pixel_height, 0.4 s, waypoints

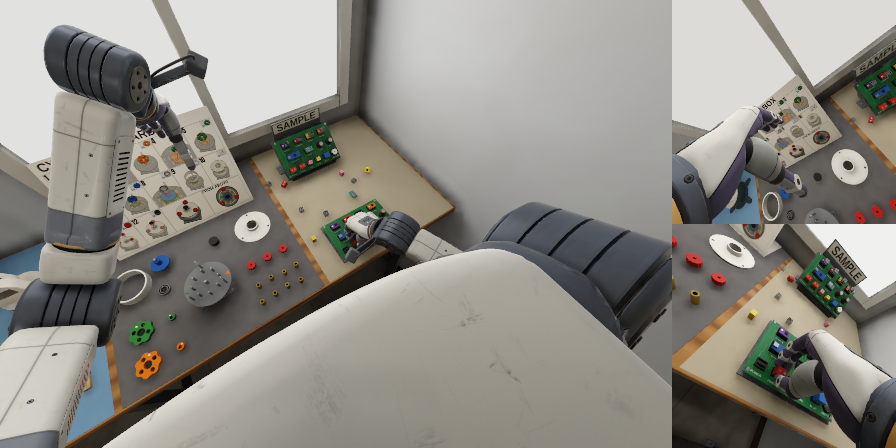R 60 651 332, 0 100 0, -54 0 84, 8, tips 15 36 124, 24 59 125, 7 59 125, -10 43 56, -22 41 51. L -312 353 396, 0 100 0, 53 0 -85, 96, tips 15 12 123, 21 -106 124, 4 -106 125, -13 -107 122, -28 -104 102. Base. Camera 689, 0 86 52, 100 0 0

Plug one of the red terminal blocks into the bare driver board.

R356241038500500500509t500495500i501505500m502505500r500500500l500500500 L181145336
